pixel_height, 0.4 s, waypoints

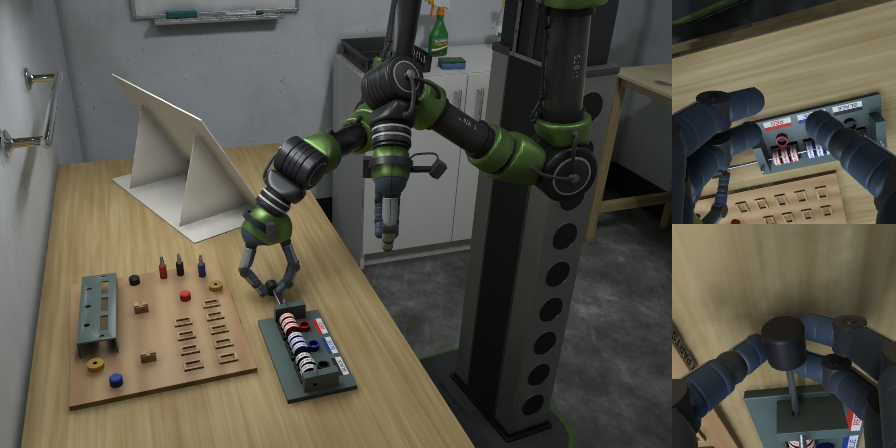R -111 684 1044, 6 98 -19, 96 0 29, 13, tips 0 -16 145, 12 17 145, -12 10 144. L 86 520 946, 0 100 0, -4 0 -100, 25, tips 0 22 145, 12 -20 146, -12 -21 147. Base. Camera 710, 0 47 88, 100 -1 0

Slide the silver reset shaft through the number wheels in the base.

R273290026500499500488t500522490i500479490m500493497 L386234190500500500501t500500500i500500500m500500500 B500500500
